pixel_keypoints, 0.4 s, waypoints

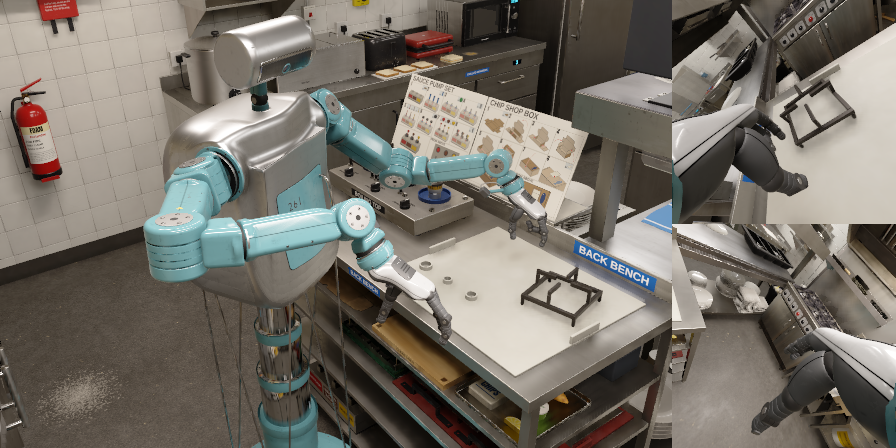R 133 177 1114, 5 88 47, 89 18 -43, 96, tips 15 -12 123, 21 106 124, 4 106 125. L 519 40 1729, 4 88 47, -82 -23 52, 42, tips 15 -8 124, 15 -86 125, 6 -44 74. Base. Camera 1006, -5 -88 -47

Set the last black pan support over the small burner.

R575562500545638500607662500 L714497454697552460721565451t501500500i500500500m500500500
